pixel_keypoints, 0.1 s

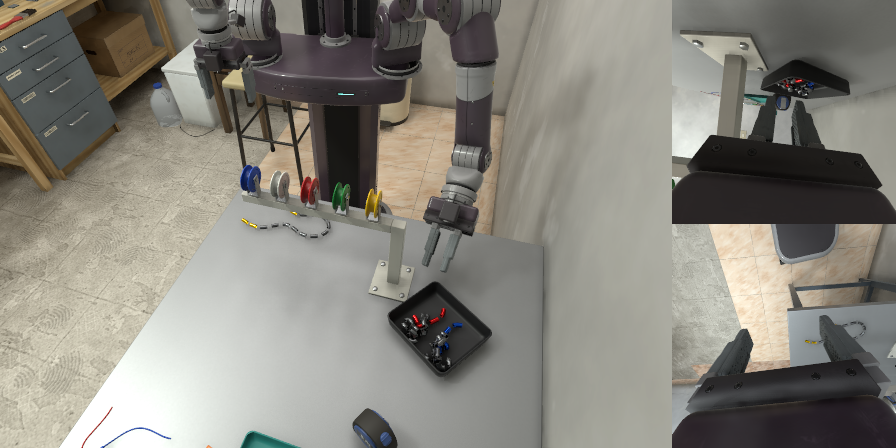R -246 -304 977, 4 67 74, 98 13 -17, 94. L 194 76 818, -34 94 -8, 88 28 -39, 25. Camera 742, -4 -67 -74

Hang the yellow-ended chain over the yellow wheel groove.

R381228500372302500417307500 L606445541597532547574520553
